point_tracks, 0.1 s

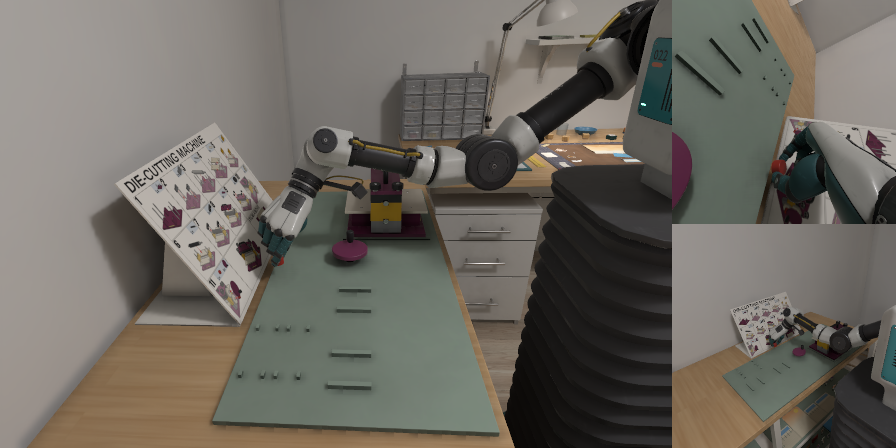R -115 66 798, -36 79 50, -26 43 -87, 6, tips 15 32 124, 15 61 125, 7 44 67, -10 40 60, -21 39 54. Base. Camera 455, -4 -90 -44
0: (296.5, 207.6, 0.739)
1: (280.1, 253.0, 0.810)
2: (275.2, 259.5, 0.787)
3: (0.015, 0.032, 0.124)
4: (0.015, 0.061, 0.125)
5: (0.007, 0.044, 0.067)
6: (-0.010, 0.040, 0.060)
7: (-0.021, 0.039, 0.054)
base: (0.000, 0.000, 0.000)

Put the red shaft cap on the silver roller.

0: (303.1, 188.0, 0.755)
1: (288.4, 237.0, 0.820)
2: (284.3, 241.0, 0.803)
3: (0.018, 0.054, 0.115)
4: (0.019, 0.040, 0.116)
5: (0.007, 0.044, 0.065)
6: (-0.010, 0.041, 0.057)
7: (-0.021, 0.039, 0.052)
